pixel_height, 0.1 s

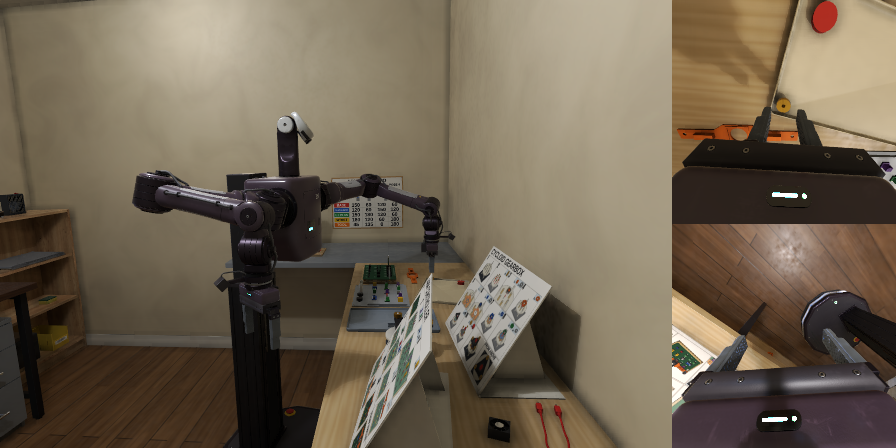R -188 399 898, 0 100 0, -65 0 76, 110. L 413 484 1746, 0 100 0, -17 0 -98, 36. Base. Camera 545, 0 15 99, 100 3 0

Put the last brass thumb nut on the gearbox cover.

R261334146500500500500 L430268058500480500500 B500500500
